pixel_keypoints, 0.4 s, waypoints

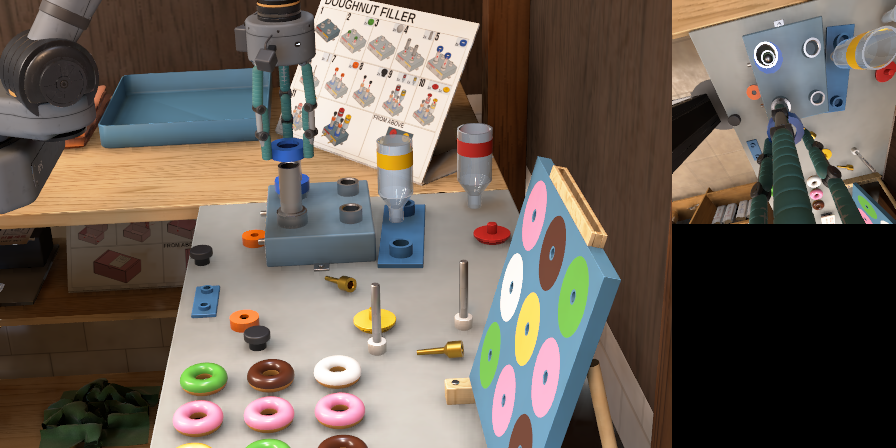R -73 -119 1703, 4 91 41, 85 -25 46, 56. Camera 764, -4 -91 -41

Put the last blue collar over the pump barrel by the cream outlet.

R447300508432419509471404507
